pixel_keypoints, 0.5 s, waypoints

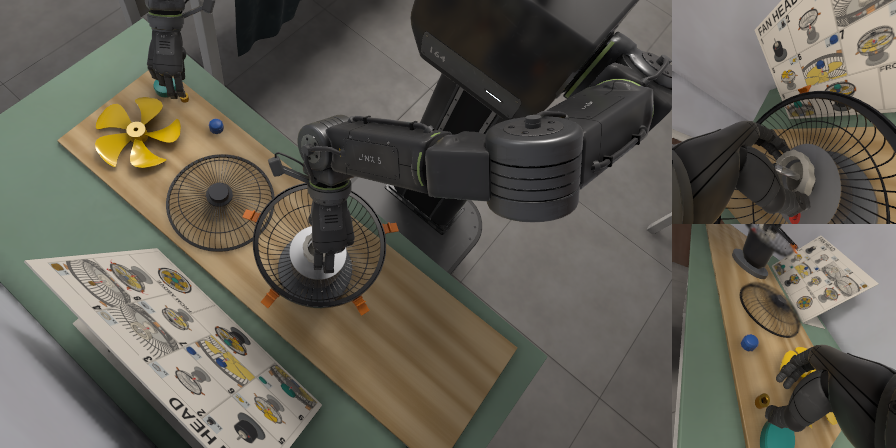R -318 -286 1047, -10 37 92, -3 93 -38, 30, tips 13 18 104, 20 61 105, 5 61 105, -9 34 56, -18 33 50. L -27 40 854, -10 37 92, -13 -92 36, 49, tips 14 -5 105, 20 -67 105, 5 -67 105, -9 -36 47, -18 -35 43. Base. Camera 947, 10 -38 -92

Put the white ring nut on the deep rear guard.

R333229500346273501343307499t500500500i500500500m500500500l499500499 L489498512481515507485560514t501480498i499509499m501509498r500501500l500500500 B500500500
